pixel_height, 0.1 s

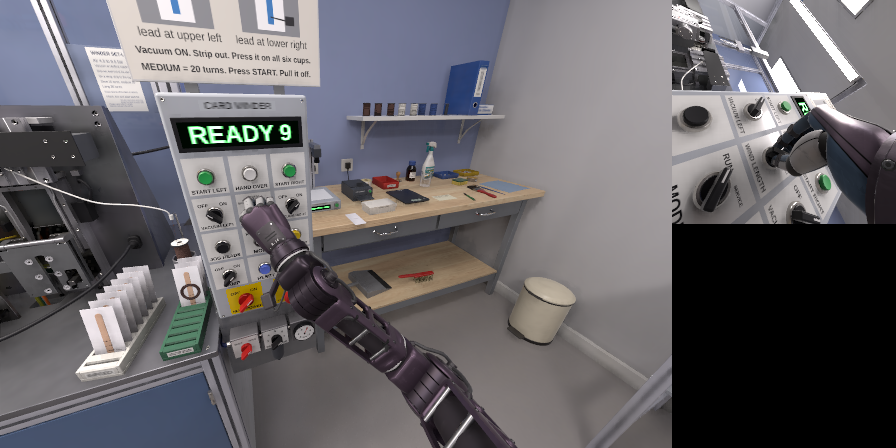R -156 179 423, -36 0 93, -52 -83 -20, 3, tips 11 30 104, 18 44 106, 3 48 105, -11 40 103, -23 41 92. Base. Head -20 26. Camera 496, 0 44 90, 100 0 0

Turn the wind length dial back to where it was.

R255211317498501506497t506519493i499490496m500492496r500500500l500500500 B500500500
